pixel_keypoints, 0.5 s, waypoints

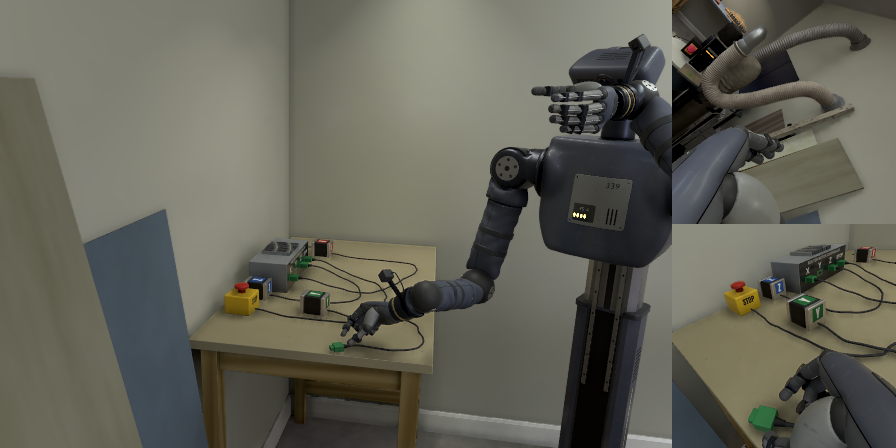R 30 271 1329, -68 73 -1, -28 -24 93, 21, tips 15 21 124, 15 72 125, 6 43 74, -10 40 66, -21 39 59. L 359 -216 936, -100 -6 5, 7 -37 93, 96, tips 15 12 123, 21 -106 124, 4 -106 125, -13 -107 122, -28 -104 102. Base. Camera 614, 2 -97 -24

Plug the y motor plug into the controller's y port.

R538624502507684504503674499t500501501i500500500m500500501r500500501l500500501 L780313500 B500500500
